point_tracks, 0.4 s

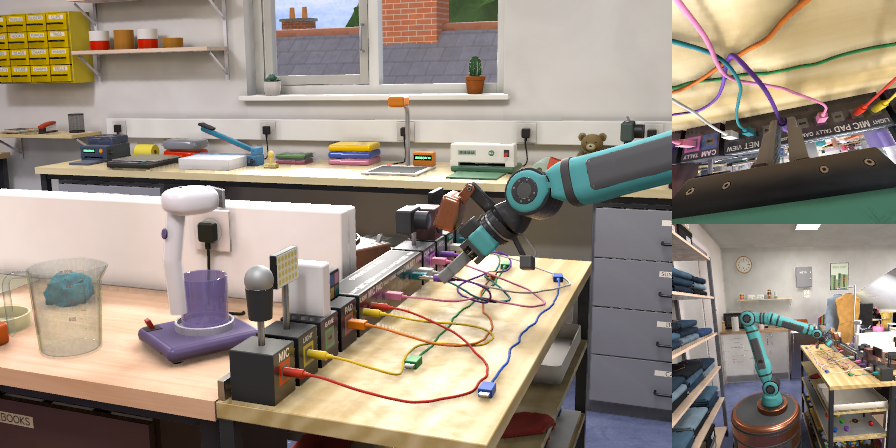R 207 94 1584, -64 66 39, -36 19 -92, 11. Base. Camera 471, -3 -98 -19
0: (491.8, 231.2, 1.537)
1: (447.9, 271.4, 1.598)
2: (443.9, 275.4, 1.569)
base: (0.000, 0.000, 0.000)

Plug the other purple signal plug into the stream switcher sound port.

0: (481.6, 240.3, 1.548)
1: (438.5, 280.2, 1.607)
2: (435.4, 282.9, 1.589)
base: (0.000, 0.000, 0.001)
